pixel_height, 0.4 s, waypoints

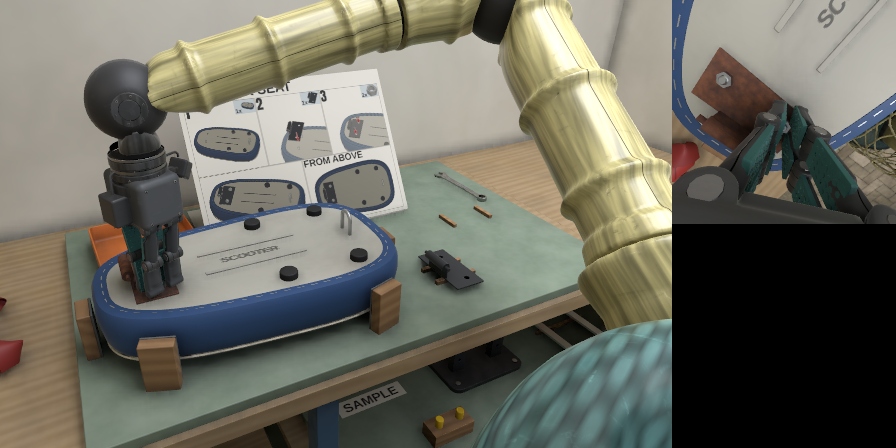R -230 388 578, 0 100 0, 77 0 -64, 8. Camera 521, 0 47 88, 100 0 0

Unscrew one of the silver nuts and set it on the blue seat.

R157273136501402501492
